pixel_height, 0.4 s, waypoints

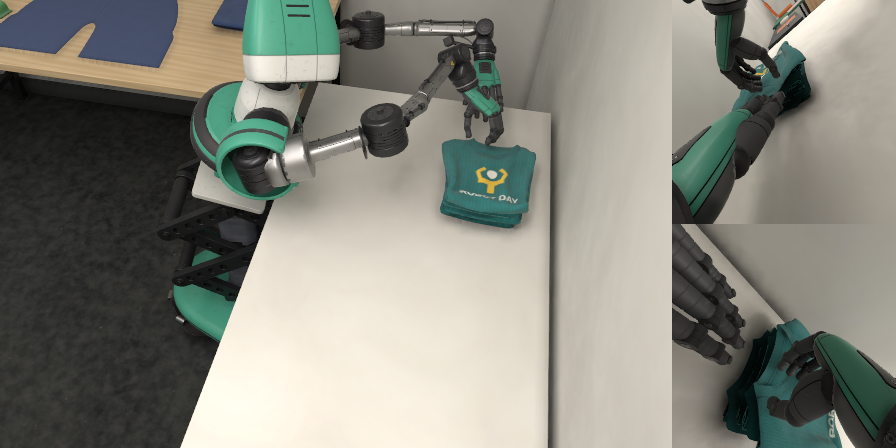R 375 1171 1325, -11 95 -30, 94 1 -33, 36, tips 15 21 124, 21 72 125, 4 73 125, -13 73 122, -28 75 109. L 398 1225 1495, -1 96 -28, 5 28 96, 29, tips 55 -104 75, 27 -143 97, 4 -153 102, -18 -145 98, -40 -123 85. Base. Camera 1268, 0 75 66, 100 0 0

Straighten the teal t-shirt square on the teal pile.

R478141078492499497501t500500500i500500500m500500500r500500500l500500500 L475109043500500500499t500500500i500500500m500500500l500500500 B500500500
